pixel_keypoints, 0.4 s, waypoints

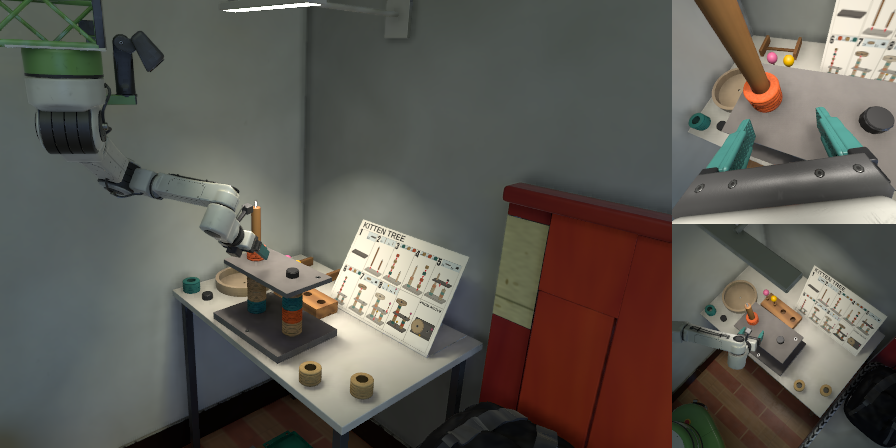R -252 83 1487, 25 40 88, 93 14 -33, 82. Base. Camera 1541, 4 -95 -31

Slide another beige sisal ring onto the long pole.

R401562419416579426442595403 B500500500
